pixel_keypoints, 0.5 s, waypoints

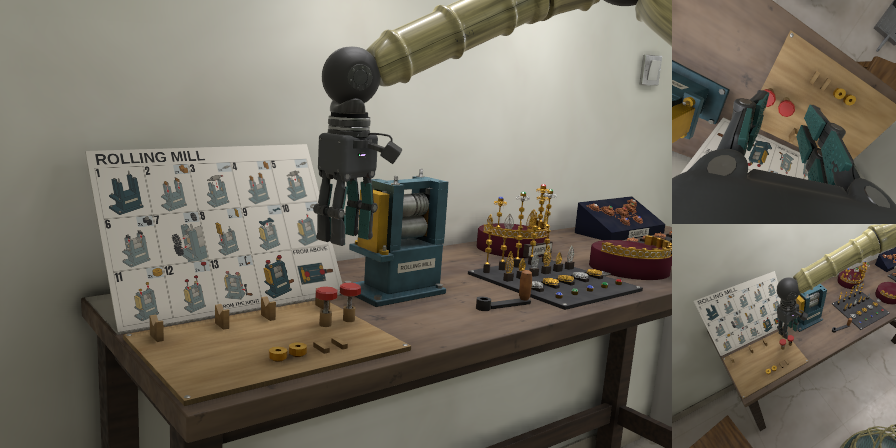R 14 7 1070, -4 98 22, -69 14 -72, 50. Base. Camera 400, 4 -98 -22

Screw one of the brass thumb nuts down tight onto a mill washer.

R479459432472569443482590424 B500500500
